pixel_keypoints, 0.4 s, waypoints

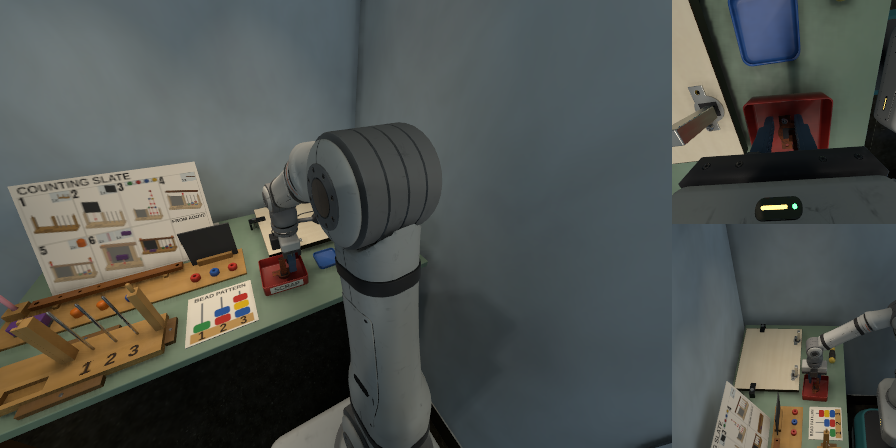R -133 117 664, 0 82 57, 39 53 -76, 28. Base. Camera 515, 0 -82 -58

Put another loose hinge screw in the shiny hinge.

R449511505453550504457567505 B500500500
